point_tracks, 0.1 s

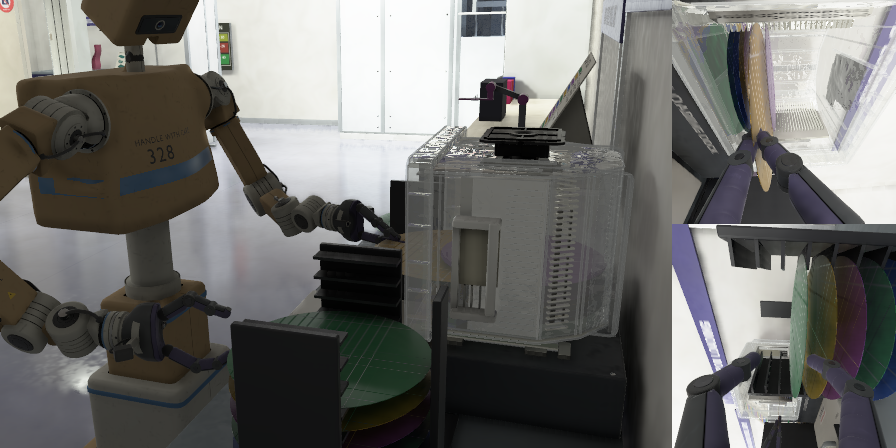R -169 165 1008, 99 1 -12, 2 96 29, 53, tips 0 -35 146, 0 34 147. L 121 6 1387, 77 12 -63, -6 -96 -26, 0, tips 0 -24 142, 0 -35 158. Base. Camera 1455, -2 -96 -29
0: (144.9, 331.0, 1.022)
1: (220.3, 310.8, 0.997)
2: (223.8, 355.3, 1.018)
3: (0.000, -0.035, 0.146)
4: (0.000, 0.034, 0.147)
10: (348.6, 219.0, 1.463)
11: (393.9, 221.3, 1.385)
12: (394.3, 230.7, 1.390)
13: (0.000, -0.024, 0.142)
14: (0.000, -0.035, 0.158)
base: (0.000, 0.000, 0.000)

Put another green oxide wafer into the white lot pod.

0: (158.8, 331.3, 1.019)
1: (234.9, 311.2, 0.995)
2: (238.0, 356.1, 1.016)
4: (0.000, 0.035, 0.147)
10: (353.9, 219.5, 1.459)
11: (399.6, 221.6, 1.380)
12: (400.0, 231.0, 1.386)
13: (0.000, -0.060, 0.104)
14: (0.000, 0.030, 0.136)
